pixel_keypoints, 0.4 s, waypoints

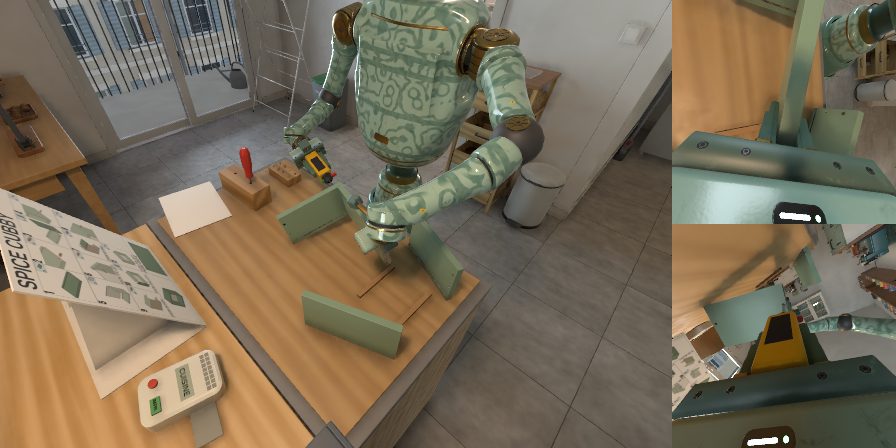R -49 -175 1034, 47 67 -57, 85 -52 9, 42. L 102 39 808, 3 21 98, 86 -50 8, 16. Base. Camera 704, -1 -73 -68

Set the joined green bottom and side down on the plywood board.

R470389494479426492492413491 L543506509540515508534521510 B500500500
